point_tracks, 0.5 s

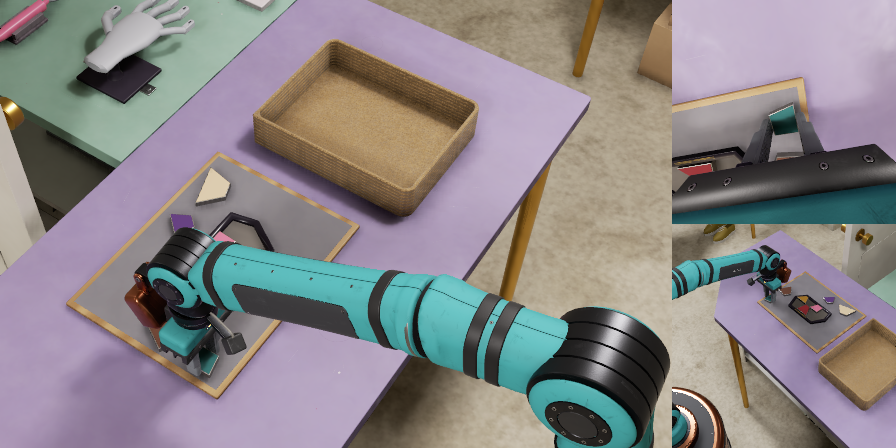R -197 196 1461, -1 62 78, -53 66 -53, 34. Camera 1301, 1 -62 -79
0: (194.3, 310.5, 1.367)
1: (213.2, 342.0, 1.476)
2: (191.1, 368.6, 1.447)

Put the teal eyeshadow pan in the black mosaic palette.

0: (200.8, 268.8, 1.379)
1: (213.6, 302.2, 1.488)
2: (203.1, 329.7, 1.458)
